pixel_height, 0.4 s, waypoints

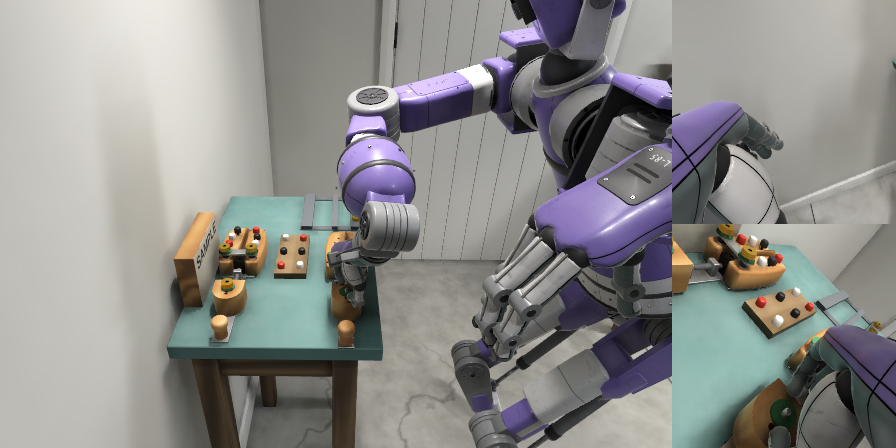R 21 531 633, 0 100 0, -37 0 93, 18, tips 17 24 107, 17 70 107, 6 44 67, -11 41 60. L 172 241 266, 0 100 0, 99 0 17, 96, tips 15 12 123, 21 -106 124, 4 -106 125, -13 -107 122. Base. Camera 573, 0 52 85, 100 0 0

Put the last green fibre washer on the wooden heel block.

R346289050500500500502t500500500i499503500m500499507r501499505 L559311332 B500500500
